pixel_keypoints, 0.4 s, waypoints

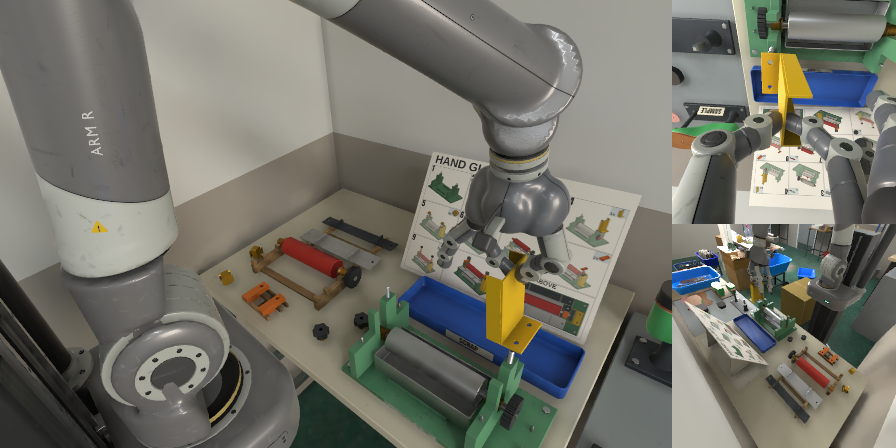R 254 62 555, 27 72 64, -71 -30 64, 0, tips 0 -12 175, 30 95 176, 0 8 177, -30 98 175. Base. Camera 1518, -10 -83 -55

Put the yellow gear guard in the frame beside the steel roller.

R729544354722645379705634381t500522488i500500500m500465478r500500500
